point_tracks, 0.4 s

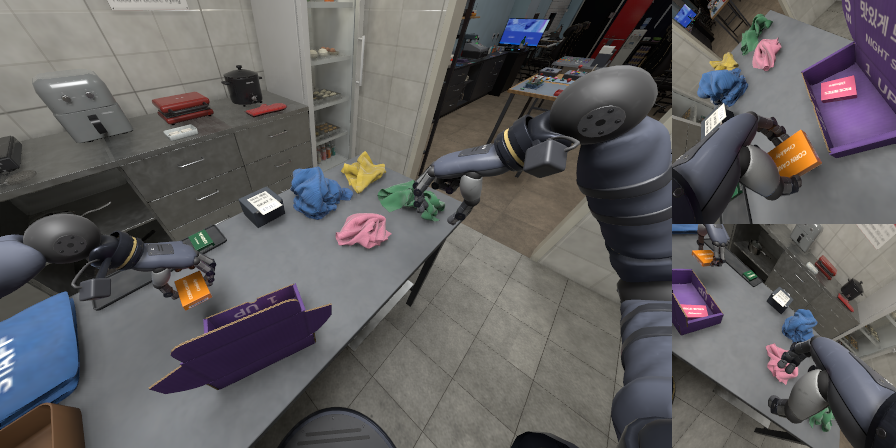R 188 -23 414, 0 72 70, -75 -46 47, 41, tips 15 19 124, 23 75 125, 6 75 125, -10 41 66, -21 39 59. L -324 140 503, -7 76 64, -77 37 -52, 50, tips 15 -14 125, 24 -80 125, 6 -80 125, -10 -42 56, -22 -42 51. Base. Camera 1418, 0 -72 -70
0: (462.4, 148.8, 0.331)
1: (453.3, 217.7, 0.400)
2: (421.4, 203.5, 0.429)
3: (0.015, 0.019, 0.124)
4: (0.023, 0.075, 0.125)
5: (0.006, 0.075, 0.125)
6: (-0.010, 0.041, 0.066)
7: (-0.021, 0.039, 0.059)
10: (168.9, 248.5, 0.425)
11: (172.5, 293.6, 0.484)
12: (207.2, 277.6, 0.521)
13: (0.015, -0.014, 0.125)
14: (0.024, -0.080, 0.125)
15: (0.006, -0.080, 0.125)
16: (-0.010, -0.042, 0.056)
17: (-0.022, -0.042, 0.051)
base: (0.000, 0.000, 0.000)

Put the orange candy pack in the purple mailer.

0: (462.4, 148.8, 0.331)
1: (453.3, 217.7, 0.400)
2: (421.3, 203.5, 0.429)
3: (0.015, 0.020, 0.124)
4: (0.023, 0.076, 0.125)
10: (191.0, 267.4, 0.407)
11: (194.2, 306.9, 0.474)
12: (222.8, 299.2, 0.493)
13: (0.016, -0.025, 0.123)
14: (0.023, -0.074, 0.125)
15: (0.006, -0.074, 0.124)
